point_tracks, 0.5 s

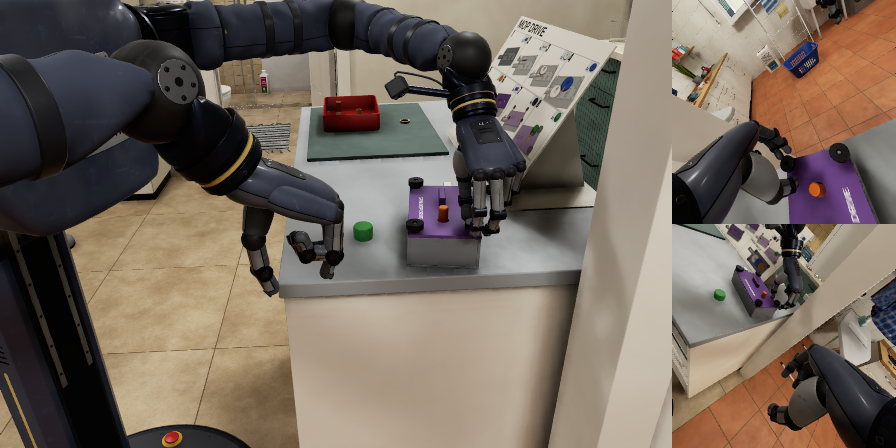R -35 49 528, 4 89 45, 90 -23 36, 27, tips 15 17 124, 15 75 125, 6 43 74, -10 41 66, -21 39 59. L 189 -6 737, 5 89 46, -18 -44 88, 32, tips 15 -23 124, 24 -70 125, 6 -70 125, -10 -41 61, -22 -40 55. Base. Camera 1286, -4 -89 -45
0: (288.8, 157.1, 0.474)
1: (276.5, 279.5, 0.520)
2: (320.8, 267.0, 0.537)
3: (0.015, 0.017, 0.124)
4: (0.015, 0.075, 0.125)
5: (0.006, 0.043, 0.074)
6: (-0.010, 0.041, 0.066)
7: (-0.021, 0.039, 0.059)
10: (480.0, 134.2, 0.682)
11: (465.7, 210.8, 0.759)
12: (481.1, 227.4, 0.714)
13: (0.015, -0.023, 0.124)
14: (0.024, -0.070, 0.125)
15: (0.006, -0.070, 0.125)
16: (-0.010, -0.041, 0.061)
17: (-0.022, -0.040, 0.055)
base: (0.000, 0.000, 0.000)

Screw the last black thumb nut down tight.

0: (289.2, 157.5, 0.474)
1: (277.0, 279.9, 0.519)
2: (321.1, 267.5, 0.536)
3: (0.015, 0.018, 0.124)
5: (0.006, 0.043, 0.073)
7: (-0.021, 0.038, 0.059)
10: (479.8, 134.4, 0.681)
11: (455.3, 214.7, 0.750)
12: (491.2, 224.0, 0.721)
13: (0.016, -0.023, 0.124)
16: (-0.010, -0.040, 0.064)
17: (-0.021, -0.039, 0.058)
